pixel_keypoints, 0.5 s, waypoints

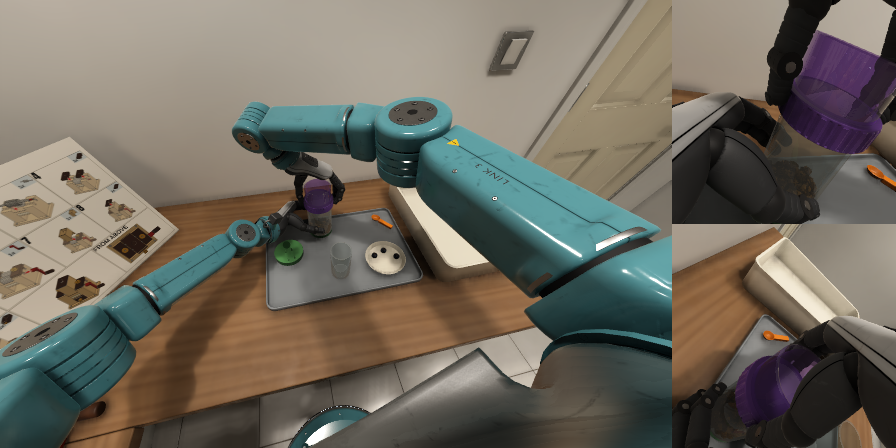R -45 -66 586, 0 68 73, 99 -10 9, 69, tips 16 5 124, 21 89 125, 4 89 125. L -50 -12 644, 87 21 45, 18 72 -67, 59, tips 15 -8 124, 21 -81 126, 4 -82 125. Base. Head -24 47. Camera 1332, 0 -68 -73

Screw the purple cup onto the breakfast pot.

R478398500461463496500457504t500492500i500508500m500508500 L440477500483504508480481493t502469495i499520497m500512498 B500500500
